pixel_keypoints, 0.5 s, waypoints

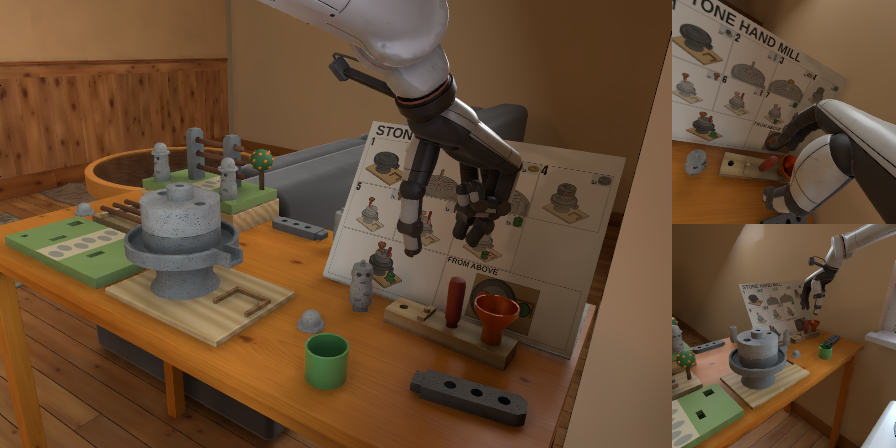R 141 15 673, -7 93 37, 84 -15 53, 76, tips 21 18 176, 34 115 178, 9 115 178, -14 57 94, -30 55 85. Camera 414, 5 -93 -35

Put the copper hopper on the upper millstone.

R683441491634575511699569468i500500500m500500500r499500500l501500500
